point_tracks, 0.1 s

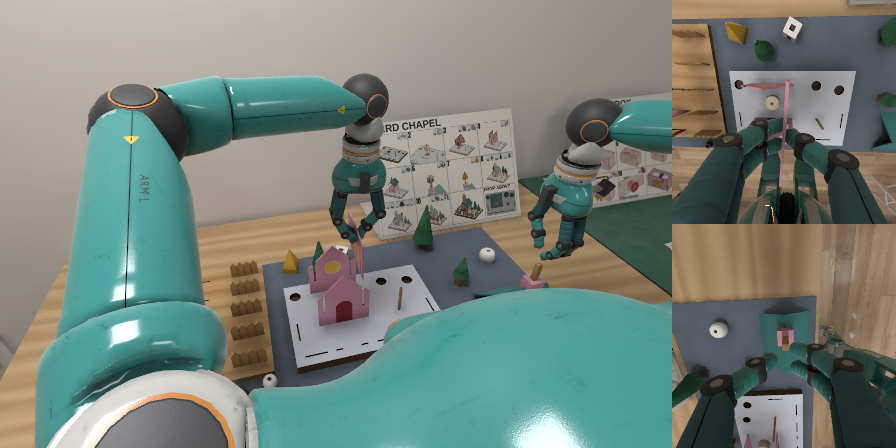R 388 41 688, 3 81 58, 23 56 -79, 13, tips 0 -16 146, 12 14 147, -12 15 147. L 36 13 673, -2 82 57, 98 -9 16, 0, tips 0 8 145, 12 -7 147, -12 -7 146. Base. Camera 1429, -3 -82 -58
0: (566.7, 189.4, 0.618)
1: (538.8, 240.1, 0.701)
2: (550.9, 251.0, 0.675)
3: (0.000, -0.016, 0.146)
4: (0.012, 0.014, 0.147)
5: (-0.012, 0.015, 0.147)
10: (358.5, 170.2, 0.604)
11: (360.3, 229.6, 0.675)
12: (349.5, 230.7, 0.671)
13: (0.000, 0.008, 0.145)
14: (0.012, -0.007, 0.147)
15: (-0.012, -0.007, 0.146)
base: (0.000, 0.000, 0.000)

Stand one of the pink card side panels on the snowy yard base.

0: (566.6, 189.4, 0.618)
1: (538.7, 240.1, 0.701)
2: (550.8, 250.9, 0.675)
3: (0.000, -0.015, 0.146)
5: (-0.012, 0.014, 0.147)
10: (359.7, 180.1, 0.615)
11: (361.3, 237.5, 0.685)
12: (350.8, 238.9, 0.681)
13: (0.000, -0.006, 0.138)
14: (0.012, 0.005, 0.142)
15: (-0.012, 0.004, 0.141)
